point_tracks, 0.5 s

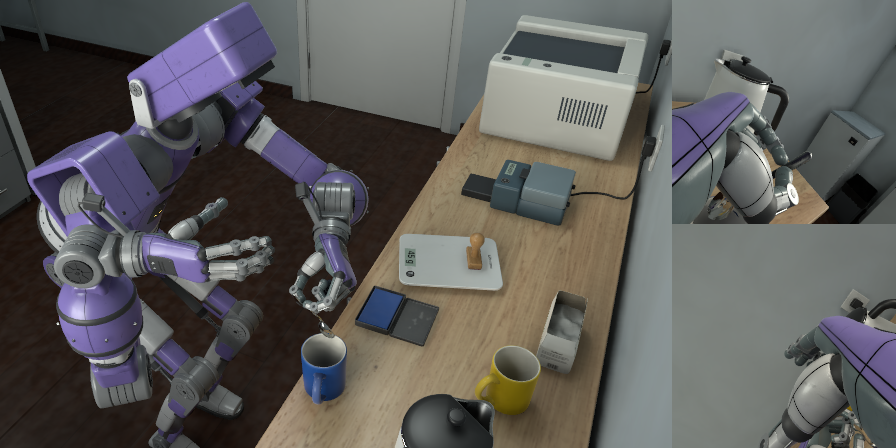R -135 1 883, 78 -44 44, 62 51 -60, 96, tips 15 -12 123, 21 106 124, 4 106 125, -13 107 122. L -55 137 991, -60 77 -22, -68 -34 65, 0, tips 17 -36 106, 19 -54 107, 6 -45 63, -10 -43 56. Camera 928, 0 -79 -62
0: (164.0, 263.2, 0.830)
1: (219.4, 203.7, 0.918)
2: (262.4, 244.9, 0.848)
3: (0.015, -0.012, 0.123)
4: (0.021, 0.106, 0.124)
5: (0.004, 0.106, 0.125)
6: (-0.013, 0.107, 0.122)
10: (345.3, 250.0, 1.017)
11: (296.8, 305.8, 0.997)
12: (304.8, 311.2, 0.984)
13: (0.017, -0.036, 0.106)
14: (0.019, -0.054, 0.107)
15: (0.006, -0.045, 0.063)
16: (-0.010, -0.043, 0.056)

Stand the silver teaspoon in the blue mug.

0: (163.9, 263.1, 0.830)
1: (219.3, 203.6, 0.918)
2: (262.3, 244.9, 0.848)
10: (339.8, 255.1, 1.017)
11: (290.0, 309.9, 0.996)
12: (297.8, 315.4, 0.982)
13: (0.018, -0.041, 0.104)
14: (0.020, -0.050, 0.105)
